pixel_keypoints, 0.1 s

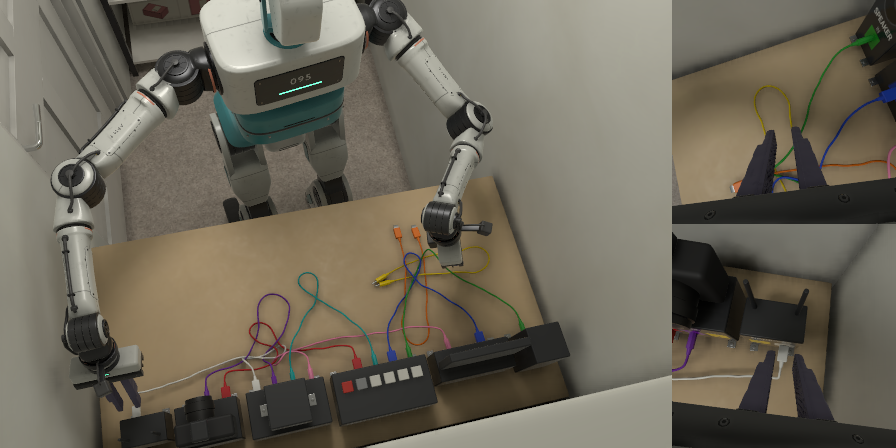R -443 379 1262, 4 70 71, -98 18 -13, 25. L 291 76 1425, 31 34 89, 4 93 -37, 22. Base. Camera 2255, 5 -37 -93

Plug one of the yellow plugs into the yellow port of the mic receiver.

R275720500 L626525502632553506625530505 B500500500
